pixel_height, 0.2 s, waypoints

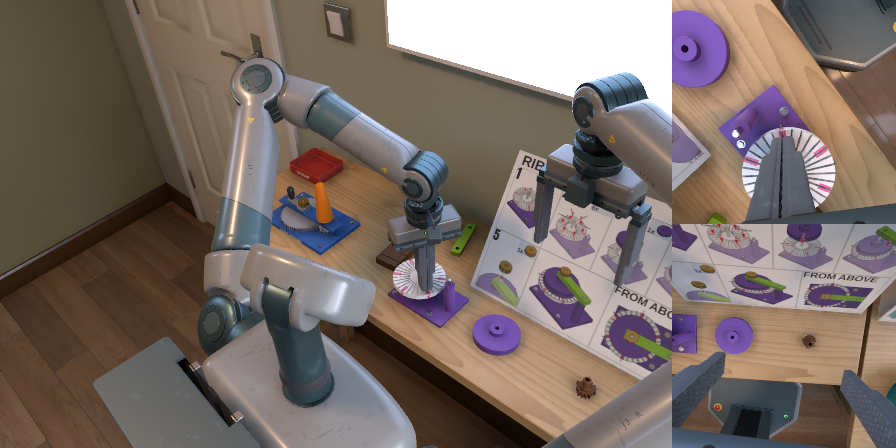R 304 669 689, 0 100 0, 64 0 -77, 128. L 82 875 857, 0 100 0, -97 0 -25, 0. Camera 944, -7 63 77, 99 11 0

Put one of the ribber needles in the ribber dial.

R578253275 L424283065500500500499
